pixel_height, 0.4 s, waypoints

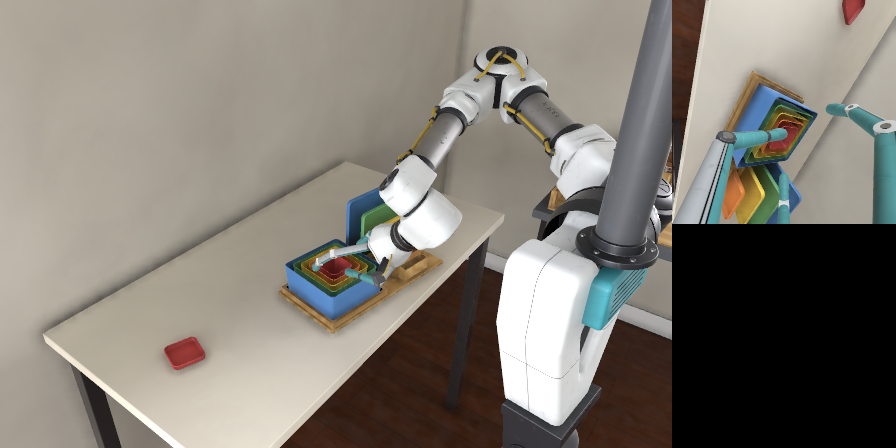R 30 699 946, -46 73 50, -50 -68 53, 84, tips 0 -2 198, 62 36 199, -63 36 200. Base. Camera 844, 0 53 85, 100 -1 0

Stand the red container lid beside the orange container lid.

R347269145500500500499t500500500i500500500m500500500 B502585500
